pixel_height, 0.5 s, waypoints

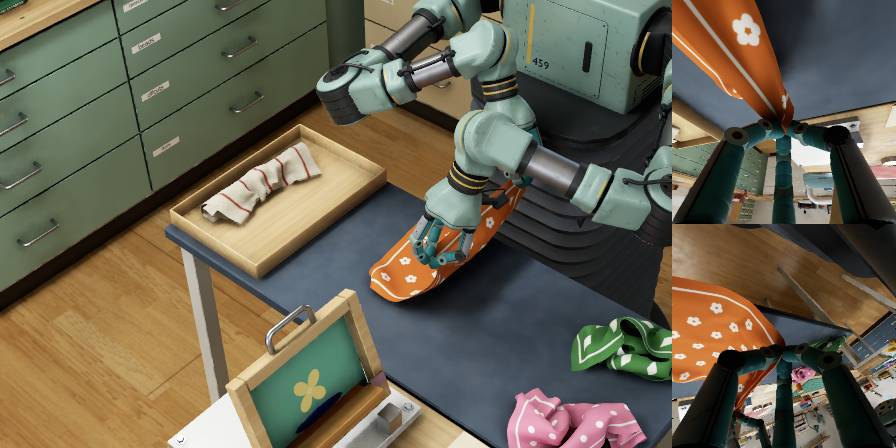R 264 1192 1441, 22 86 -45, 62 -48 -62, 0, tips 0 -9 144, 5 2 143, -6 4 144. L 92 1192 1255, -36 93 -10, 78 24 -58, 0, tips 0 10 144, 5 -3 143, -5 -3 142. Base. Camera 1324, -3 66 75, 100 5 0

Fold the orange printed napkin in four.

R532186129494485504500t500512493i486492490m515491489 L438262129499500500500t500489494i487508491m512507492 B500500500
